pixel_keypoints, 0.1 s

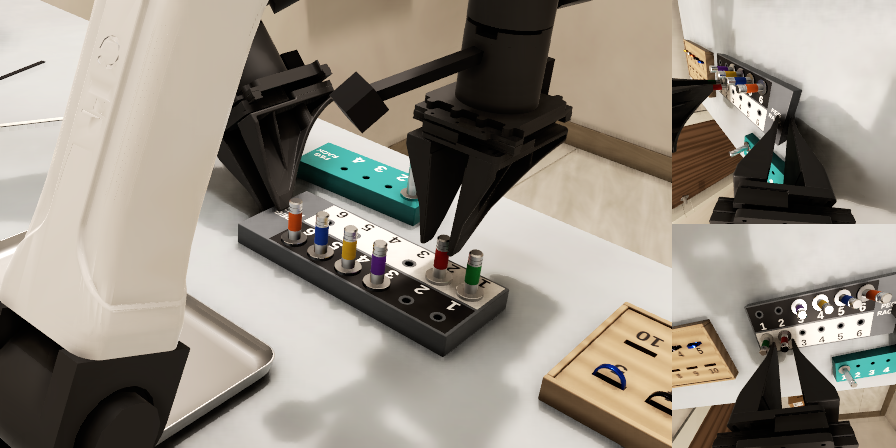R 75 6 619, -7 87 49, -75 -37 55, 21. L -52 -19 718, 46 89 -2, -60 33 73, 15. Camera 373, 6 -86 -51

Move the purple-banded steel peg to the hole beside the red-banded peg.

R618240484618504486571473487 L369269500425473498445453502
